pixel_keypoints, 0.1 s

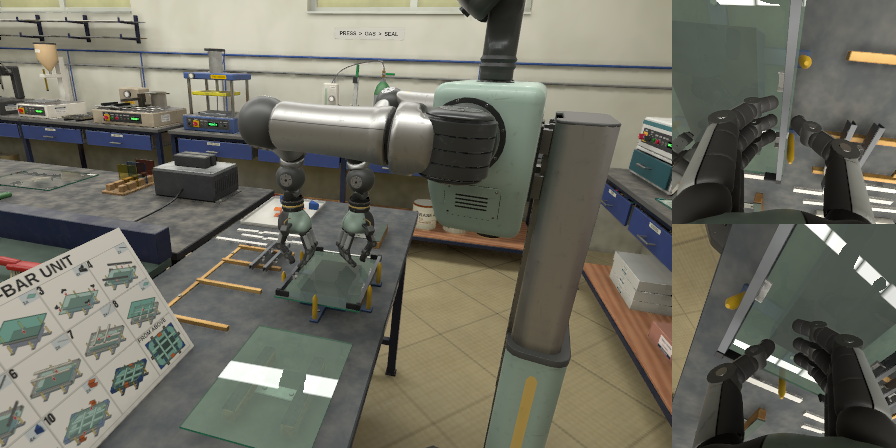R 60 97 1213, -3 93 36, -92 11 -37, 20, tips 0 -20 145, 23 18 147, 0 18 147, -23 18 147. L -107 98 1167, 5 94 33, -96 -5 27, 15, tips 0 17 144, 23 -15 147, 0 -15 146, -23 -16 146. Base. Camera 1456, 3 -93 -36

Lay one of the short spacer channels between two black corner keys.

R515482506521539507505542506t500500499i500500499m500500500r500500500 L454487468450548472465550468t500504501i500496500m500496500r500496500 B500500500
